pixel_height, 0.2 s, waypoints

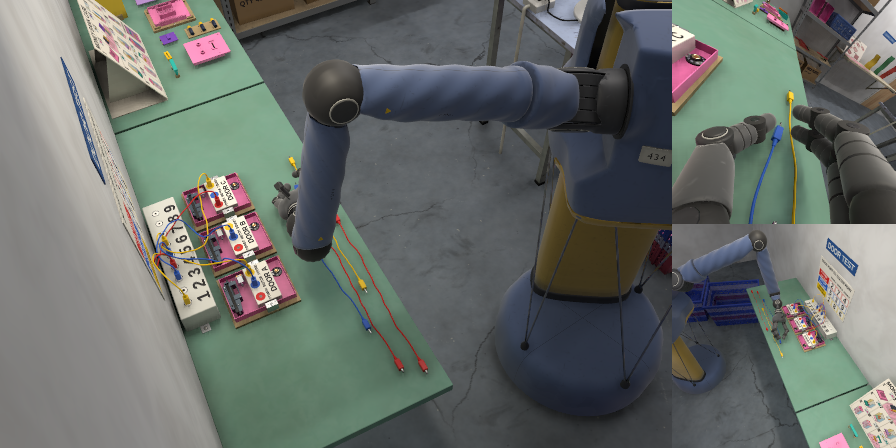R -227 1324 1218, -17 40 90, 84 -42 35, 20, tips 0 -22 177, 15 20 179, -15 21 178. Base. Camera 1375, -6 78 63, 100 8 0

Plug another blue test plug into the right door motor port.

R292184048500500500499t500499500i500500500m500501500 B500500500
